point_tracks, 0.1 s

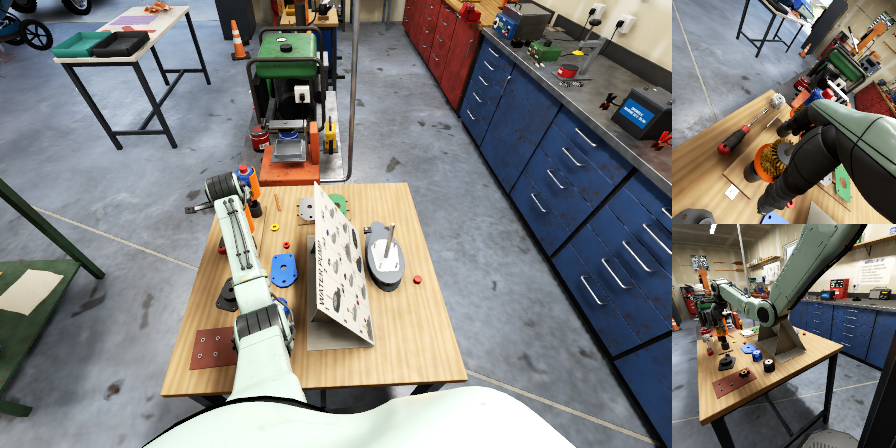R -308 -13 939, 0 67 75, -23 -73 65, 115, tips 19 -12 148, 28 122 150, 5 125 150, -16 126 146. Base. Head -42 49. Camera 1664, 0 -66 -75
0: (227.9, 190.5, 0.850)
1: (238.3, 234.8, 0.896)
2: (237.6, 204.2, 0.983)
3: (0.019, -0.012, 0.148)
4: (0.028, 0.122, 0.150)
5: (0.005, 0.125, 0.150)
6: (-0.016, 0.126, 0.146)
base: (0.000, 0.000, 0.000)
head: (-0.735, 0.849)

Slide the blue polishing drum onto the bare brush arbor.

0: (226.4, 186.4, 0.838)
1: (237.0, 229.2, 0.890)
2: (236.5, 202.8, 0.966)
3: (0.019, 0.001, 0.149)
4: (0.028, 0.112, 0.150)
5: (0.005, 0.115, 0.150)
6: (-0.016, 0.115, 0.146)
